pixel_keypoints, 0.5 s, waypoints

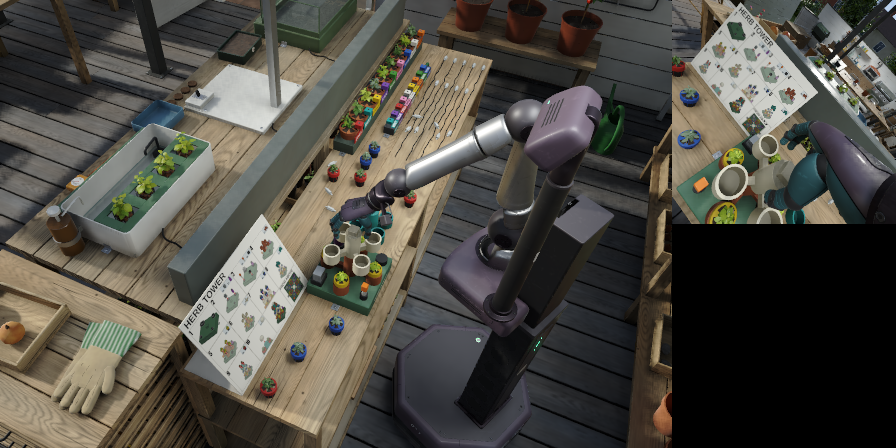R 46 30 1575, -2 65 76, -100 -8 4, 69, tips 15 4 125, 24 88 125, 6 89 126, -10 41 63, -22 39 57. Base. Camera 1461, 3 -66 -75

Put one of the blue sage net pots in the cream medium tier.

R508536477520573482492577474t500500500i500500500m500501500r500499503l501500502 B500500500
